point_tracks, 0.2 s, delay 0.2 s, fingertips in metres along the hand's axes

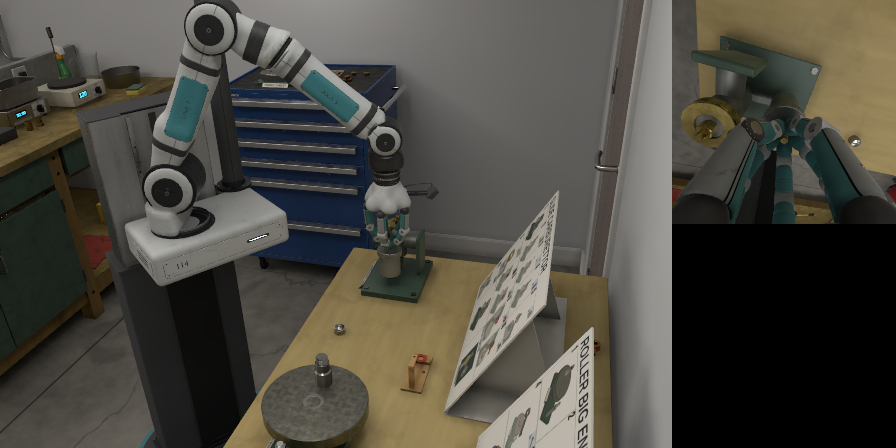R 121 38 1425, 7 88 47, -85 30 -43, 5, tips 0 -10 147, 11 -3 147, 6 9 146, -6 8 147, -9 -3 147. Base. Camera 831, -7 -88 -46
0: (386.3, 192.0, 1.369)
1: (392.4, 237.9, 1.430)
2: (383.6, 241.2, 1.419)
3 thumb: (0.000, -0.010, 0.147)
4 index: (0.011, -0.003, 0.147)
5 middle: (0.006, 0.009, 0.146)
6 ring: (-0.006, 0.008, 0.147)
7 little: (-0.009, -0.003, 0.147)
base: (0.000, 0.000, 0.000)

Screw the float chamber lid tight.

0: (386.2, 192.5, 1.369)
1: (392.1, 239.4, 1.426)
2: (383.6, 240.7, 1.423)
3 thumb: (0.000, -0.008, 0.146)
4 index: (0.007, -0.002, 0.146)
5 middle: (0.004, 0.007, 0.145)
6 ring: (-0.005, 0.005, 0.146)
7 little: (-0.006, -0.003, 0.146)
